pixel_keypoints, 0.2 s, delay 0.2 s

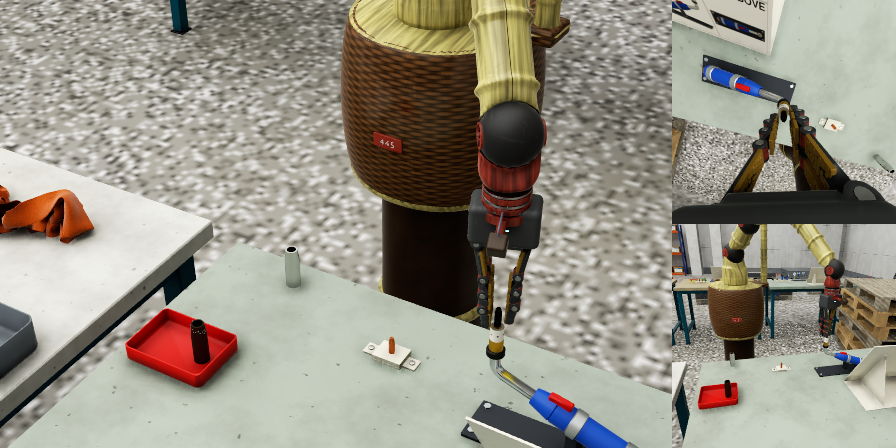R 223 116 1536, 3 81 58, -98 -10 19, 18. Base. Camera 1209, -3 -82 -58

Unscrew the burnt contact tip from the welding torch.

R668519499676632494649617503 B500500500
